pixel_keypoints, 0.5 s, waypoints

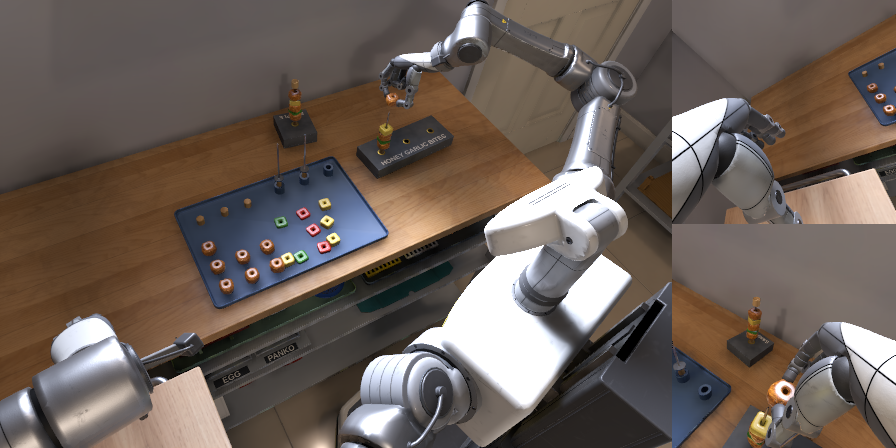R 136 -298 1181, -32 72 61, -65 -64 41, 14, tips 16 30 122, 18 72 123, 7 47 72, -11 46 64. L -280 190 637, -6 59 80, 69 61 -39, 104, tips 9 10 133, 25 -112 135, 6 -113 135, -11 -113 131. Camera 967, 6 -59 -80

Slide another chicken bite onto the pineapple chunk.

R576245502558317504552311500t500503499i501496499m500500500r500500500 L254660500311770500262667500
